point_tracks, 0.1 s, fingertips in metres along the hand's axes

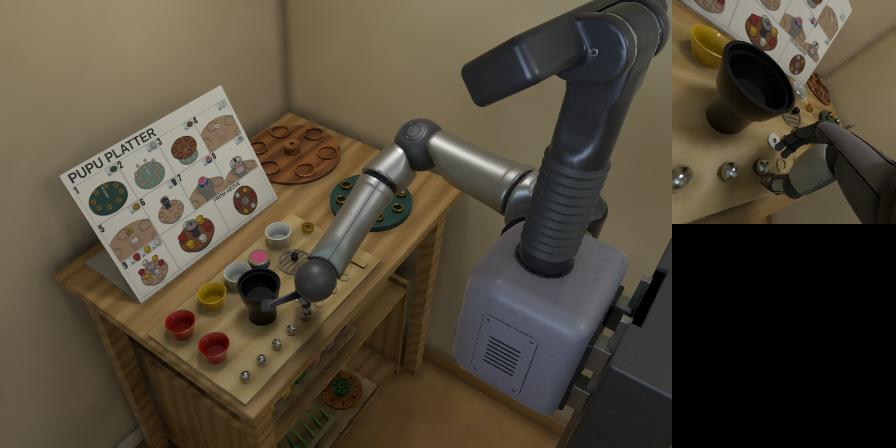R -60 158 1190, 0 73 68, -15 -67 72, 30, tips 12 18 104, 20 61 105, 5 60 105, -8 34 55. Base. Camera 975, 0 -73 -68
0: (302.0, 261.3, 1.108)
1: (305.8, 313.4, 1.172)
2: (303.0, 293.7, 1.208)
3 thumb: (0.012, 0.018, 0.104)
4 index: (0.020, 0.061, 0.105)
5 middle: (0.005, 0.060, 0.105)
6 ring: (-0.008, 0.034, 0.055)
base: (0.000, 0.000, 0.000)

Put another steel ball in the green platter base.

0: (302.3, 263.0, 1.111)
1: (306.0, 314.6, 1.175)
2: (303.3, 295.6, 1.210)
3 thumb: (0.012, 0.020, 0.104)
4 index: (0.020, 0.058, 0.105)
5 middle: (0.005, 0.058, 0.105)
